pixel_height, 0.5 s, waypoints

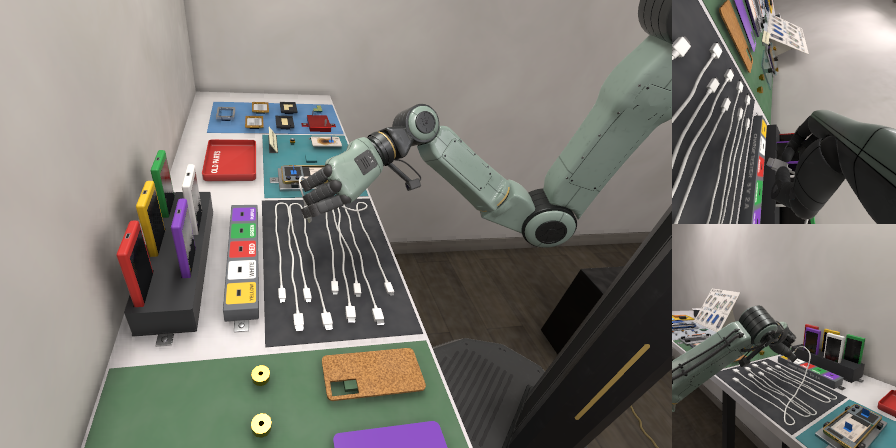R -19 428 589, -75 66 5, -28 -25 -93, 3, tips 22 40 129, 24 69 131, 8 54 76, -14 51 68. Base. Camera 532, 5 61 79, 100 -9 0

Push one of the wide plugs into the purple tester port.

R259192098526471537497t501507497i501493496m500500499r500500499 B500500500
